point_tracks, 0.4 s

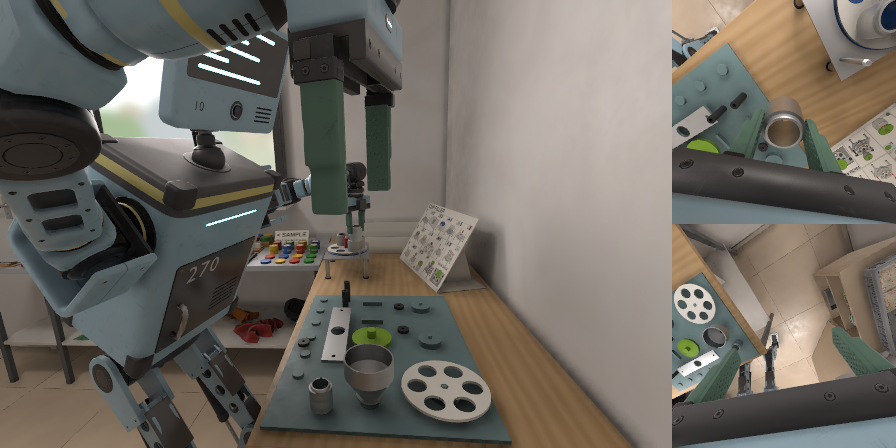R 18 -30 253, 5 98 21, -36 21 -91, 110. L 72 19 1221, 4 98 20, 78 -16 60, 46. Base. Camera 517, -4 -98 -21
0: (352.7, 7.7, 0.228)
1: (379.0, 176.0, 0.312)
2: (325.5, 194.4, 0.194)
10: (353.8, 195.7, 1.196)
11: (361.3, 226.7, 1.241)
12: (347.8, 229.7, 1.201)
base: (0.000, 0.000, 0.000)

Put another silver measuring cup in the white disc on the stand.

0: (352.4, 6.2, 0.227)
1: (378.9, 175.1, 0.311)
2: (325.1, 193.1, 0.193)
10: (347.7, 186.0, 1.281)
11: (353.4, 215.5, 1.324)
12: (343.7, 217.7, 1.288)
